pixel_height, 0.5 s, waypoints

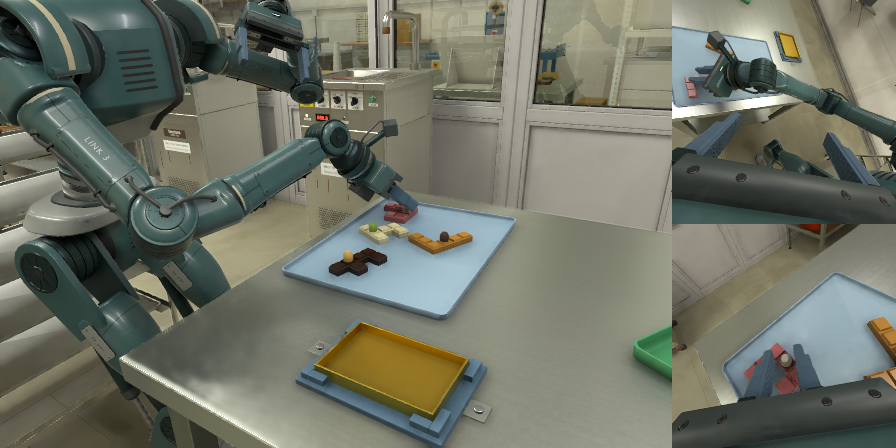R 116 328 869, 67 67 30, 42 -1 -91, 26. L -116 78 929, 8 68 -73, -84 -34 -42, 110. Base. Camera 366, -2 39 92, 100 5 0

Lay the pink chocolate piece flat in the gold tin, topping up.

R405197044500500500487 B500500500
